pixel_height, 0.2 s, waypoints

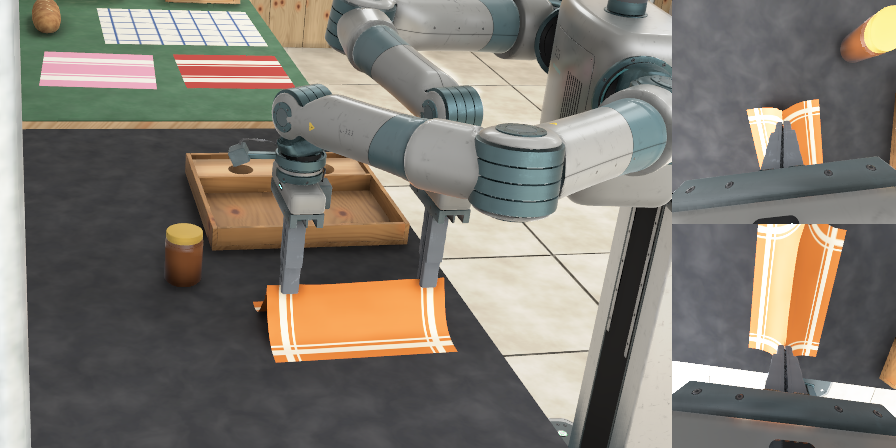R 205 756 1468, -1 100 0, -25 0 97, 2. L 3 757 1417, -1 100 0, -25 0 97, 2. Base. Camera 835, 4 42 91, 100 -9 0

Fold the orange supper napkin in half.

R432242138500500500498 L292247137499500499498 B500500500
